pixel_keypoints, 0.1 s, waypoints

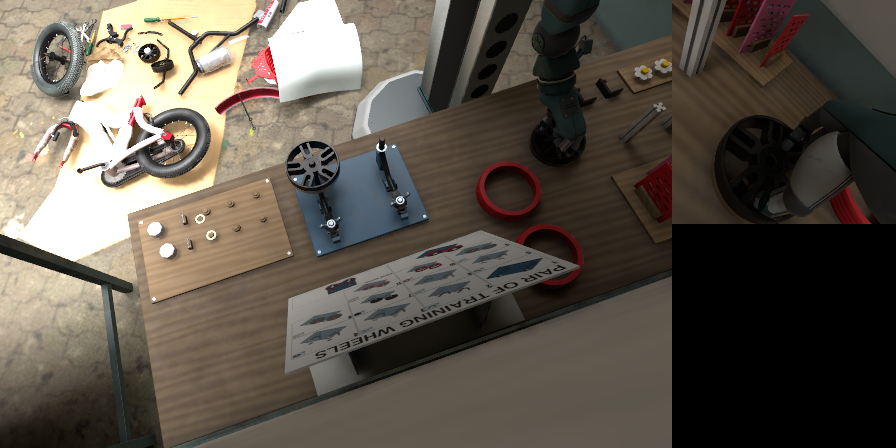R 472 -178 884, 12 32 94, 35 87 -34, 37, tips 15 11 124, 15 82 125, 6 43 74. Base. Camera 825, -7 -34 -94

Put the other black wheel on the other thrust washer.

R739328499709363498721389501t500505500i500494500m500500500 B500500501
